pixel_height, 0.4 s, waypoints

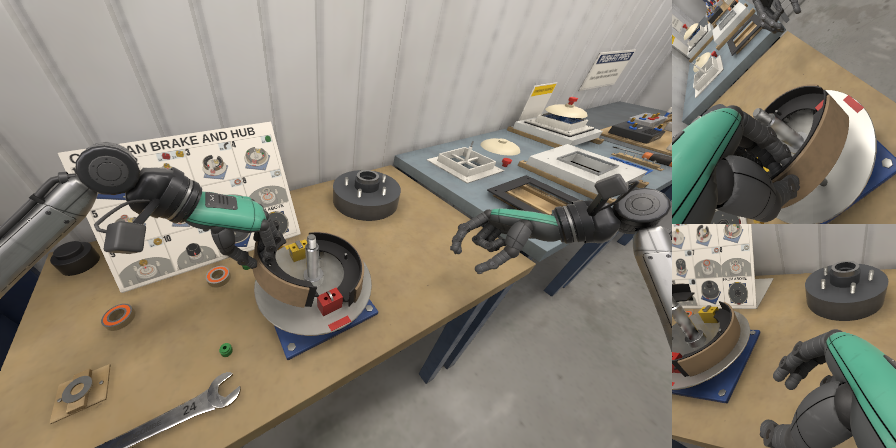R 249 340 323, -65 70 -30, -42 1 91, 39, tips 15 20 124, 23 74 126, 6 73 125, -10 40 66, -22 39 60. L -124 322 289, 9 100 4, -93 10 -36, 2, tips 16 -40 122, 20 -58 125, 5 -57 125, -13 -59 122, -28 -56 110. Base. Head -8 32. Camera 490, 1 64 77, 100 -2 0

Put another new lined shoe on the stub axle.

R469255150500500500499t500499500i500500500m500500500r500500500l500500500 L259264156499500500498t499483493i499514494m500505498r500503498l500500500 B500500500
